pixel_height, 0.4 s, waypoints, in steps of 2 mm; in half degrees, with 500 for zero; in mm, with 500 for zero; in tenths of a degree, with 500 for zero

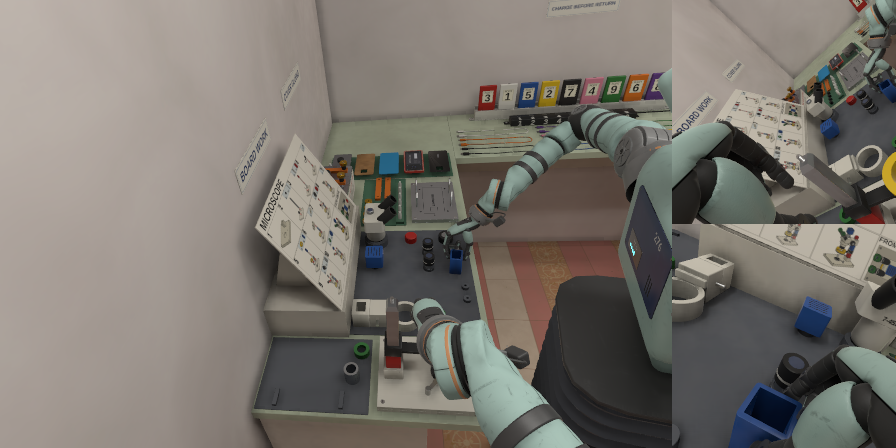R 235 827 858, -11 92 -38, -96 0 27, 17, tips 13 18 105, 13 59 105, 5 37 61. L 74 555 405, -6 96 26, 21 27 -94, 15, tips 13 -20 104, 12 -59 105, 6 -36 62. Base. Camera 1681, -8 62 78, 99 12 0

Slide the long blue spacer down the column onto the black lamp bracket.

R450249456499497501484t502520494i503481494m500500496 L425334563t500500500i500500500m500500500 B500500500
